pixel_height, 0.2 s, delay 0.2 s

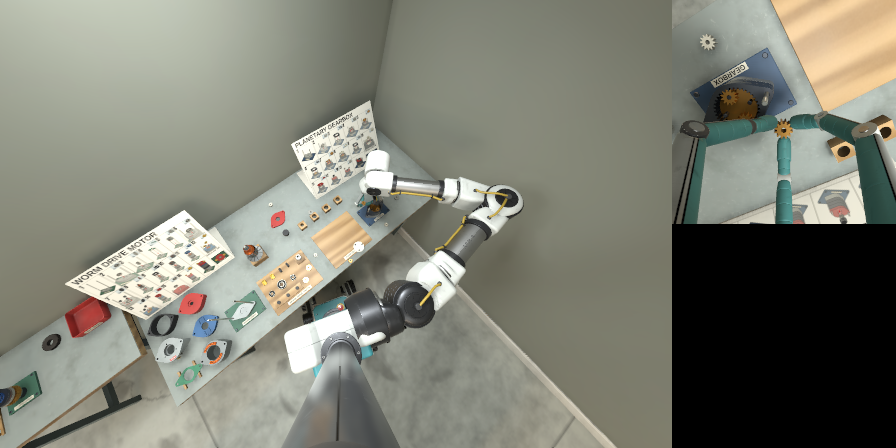R 122 911 452, -5 100 2, -94 -5 33, 16, tips 0 -14 199, 12 7 200, -13 7 199. Base. Camera 1013, 0 93 36, 100 0 0

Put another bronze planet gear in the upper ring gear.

R377201092500495499485t500504499i494495498m505498498 B500500500
